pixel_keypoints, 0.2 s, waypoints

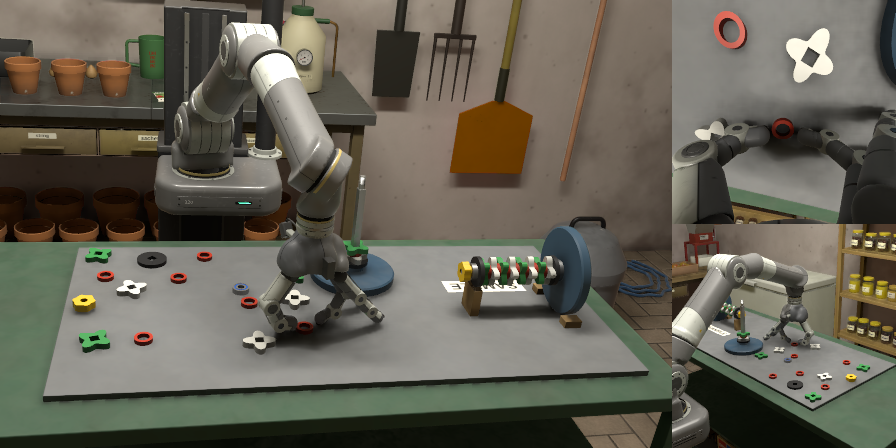R -51 169 1286, -9 91 41, 88 -12 47, 33, tips 0 -30 158, 30 123 159, 0 27 160, -30 122 160. Base. Camera 713, 9 -91 -41

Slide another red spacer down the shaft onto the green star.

R475559502457656504480649500t500505500i500502498m500495500r500503497 B500500500
